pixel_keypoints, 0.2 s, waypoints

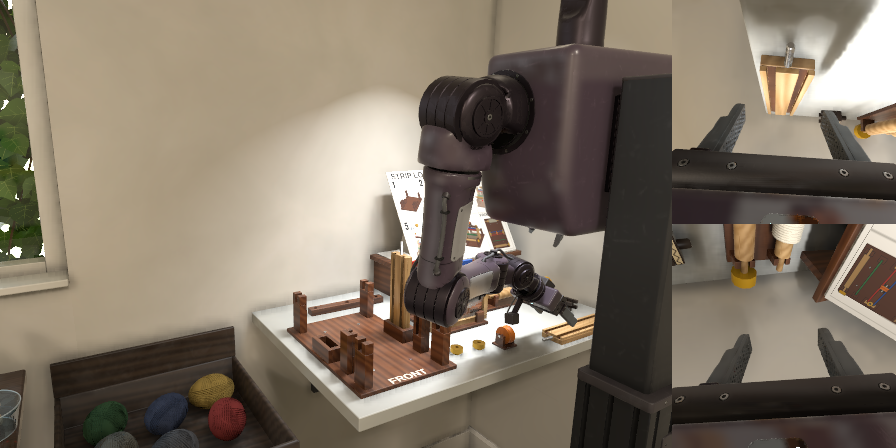R 621 34 1458, 18 58 79, -68 -51 53, 70. L 537 221 1197, 67 55 50, -49 -18 85, 80. Base. Camera 537, 0 -98 -21

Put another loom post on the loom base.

R712480500719527500692504500 L697620515 B500500500
